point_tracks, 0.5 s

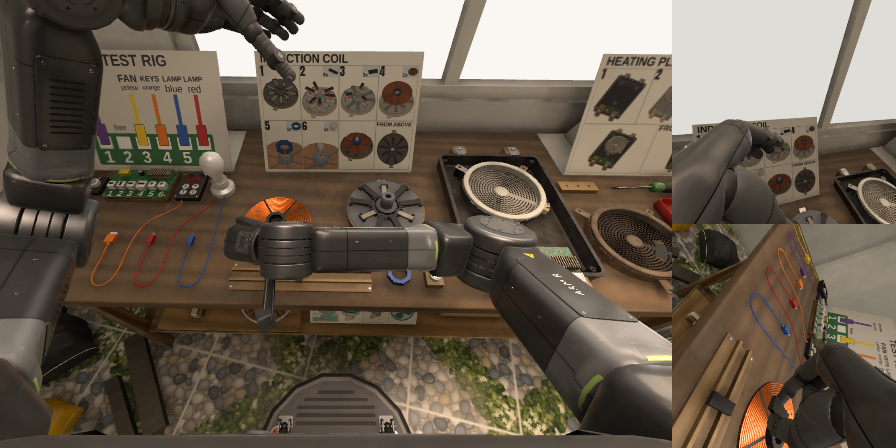R -151 53 579, 9 10 99, -98 -15 11, 2, tips 15 34 124, 16 59 125, 7 44 65, -10 40 58, -21 40 53. L -59 -234 373, 73 32 60, -1 88 -47, 96, tips 15 12 123, 21 -106 124, 4 -106 125, -13 -107 122, -28 -104 102. Base. Head 0 52. Camera 585, 0 -59 -81
0: (233.7, 248.1, 0.460)
1: (265.3, 250.1, 0.578)
2: (254.7, 248.3, 0.580)
3: (0.015, 0.034, 0.124)
4: (0.016, 0.059, 0.125)
5: (0.007, 0.044, 0.065)
6: (-0.010, 0.040, 0.058)
7: (-0.021, 0.040, 0.053)
10: (195.0, -37.2, 0.300)
11: (285.6, 71.6, 0.345)
12: (292.9, 18.6, 0.400)
13: (0.015, 0.012, 0.123)
14: (0.021, -0.106, 0.124)
15: (0.004, -0.106, 0.125)
16: (-0.013, -0.107, 0.122)
17: (-0.028, -0.104, 0.102)
base: (0.000, 0.000, 0.000)
head: (0.000, 0.907)

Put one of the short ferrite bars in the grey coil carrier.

0: (295.4, 208.4, 0.499)
1: (321.7, 222.1, 0.610)
2: (313.9, 218.2, 0.616)
3: (0.017, 0.046, 0.120)
4: (0.018, 0.048, 0.122)
5: (0.007, 0.045, 0.063)
6: (-0.010, 0.041, 0.057)
7: (-0.021, 0.041, 0.051)
10: (196.4, -37.3, 0.301)
11: (286.6, 71.6, 0.346)
12: (293.8, 18.7, 0.400)
